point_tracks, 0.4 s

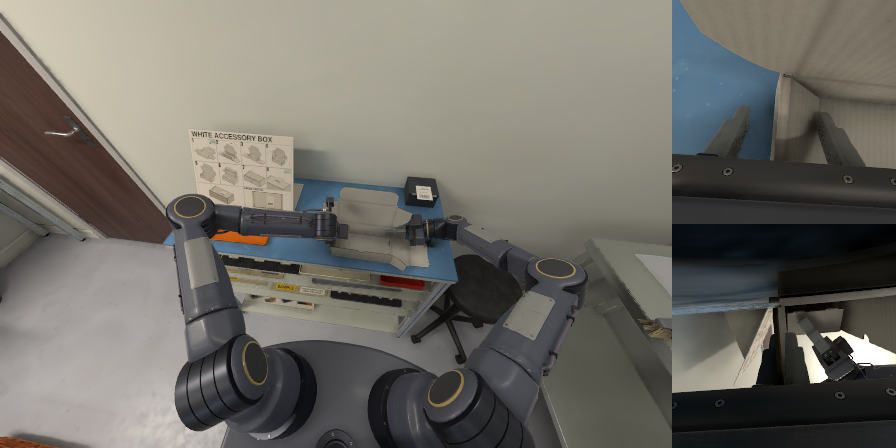R 195 26 833, -95 6 31, -16 76 -63, 2. L -1 33 834, 14 12 98, 98 9 -15, 66. Base. Head 8 50. Camera 702, 0 -64 -77
0: (421.9, 228.3, 0.796)
1: (387.4, 227.6, 0.841)
2: (387.4, 232.3, 0.826)
10: (329.6, 228.9, 0.716)
11: (346.3, 233.0, 0.828)
12: (323.5, 230.7, 0.841)
base: (0.000, 0.000, 0.000)
head: (0.139, 0.880)

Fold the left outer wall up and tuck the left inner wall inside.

0: (421.6, 229.3, 0.800)
1: (387.3, 228.6, 0.844)
2: (387.2, 233.2, 0.830)
10: (330.5, 228.6, 0.717)
11: (345.7, 233.2, 0.830)
12: (323.0, 230.2, 0.840)
